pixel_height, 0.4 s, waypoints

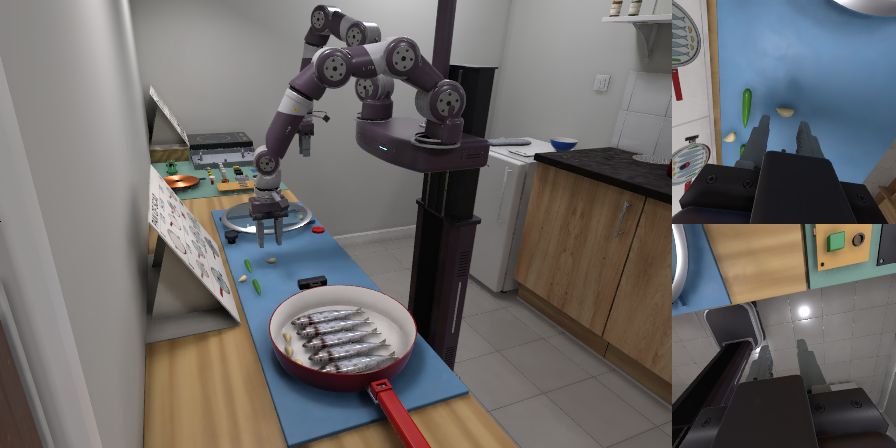R -115 406 1690, 1 100 0, -36 1 93, 35. L -168 500 1060, 0 100 0, 93 0 37, 38. Base. Camera 577, 1 39 92, 100 -2 0

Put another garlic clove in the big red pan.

R304151170 L269251043 B500500500
